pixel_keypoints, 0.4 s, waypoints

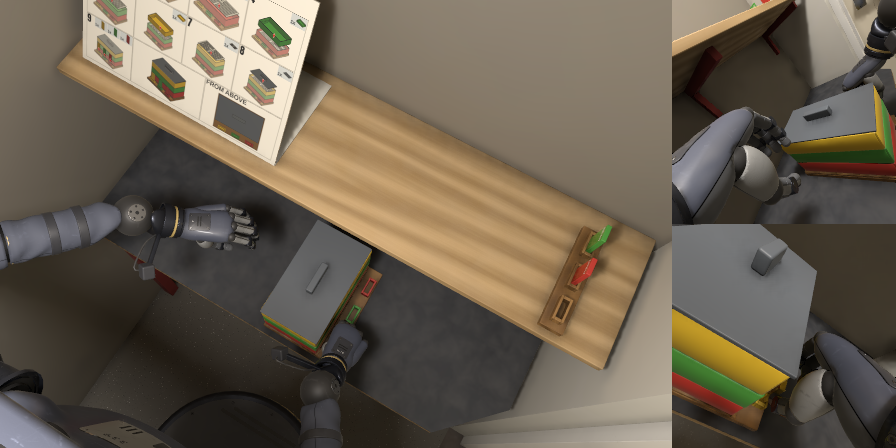R 5 253 1316, -3 22 97, 51 -83 21, 15, tips 15 26 124, 15 67 125, 7 45 63, -10 43 56, -22 42 51. L -195 42 1217, 38 31 87, -92 16 35, 37, tips 15 -21 124, 21 -73 125, 4 -73 125, -13 -73 122, -28 -75 109. Base. Camera 2115, 3 -35 -94

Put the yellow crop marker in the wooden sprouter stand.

R503668500496684499506659501t500494500i500507500m500500502r500500501l501499501 L369503500t500500500i500500500m500500500r500500500l500500500 B500500500
